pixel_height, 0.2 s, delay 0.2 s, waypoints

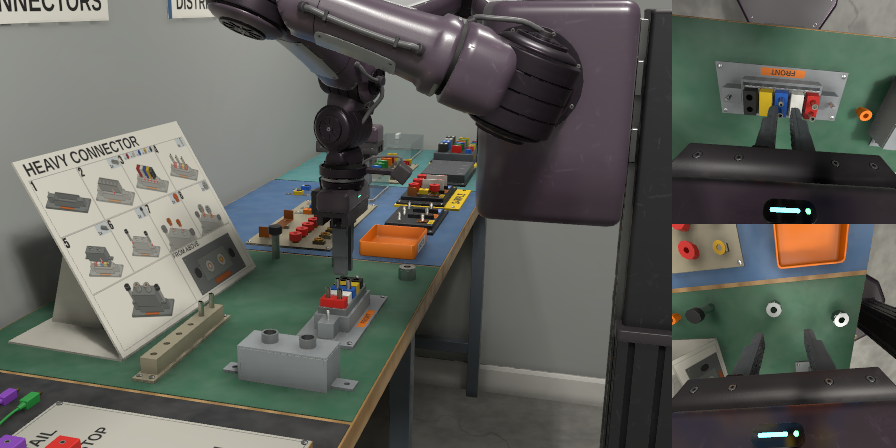R 23 321 1403, 0 100 0, 96 0 -29, 47. L 10 374 1146, 0 100 0, -29 0 -96, 15. Base. Camera 464, 0 26 97, 100 0 0

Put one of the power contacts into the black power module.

R328188143500500499500 L315261097500499500506 B500500500
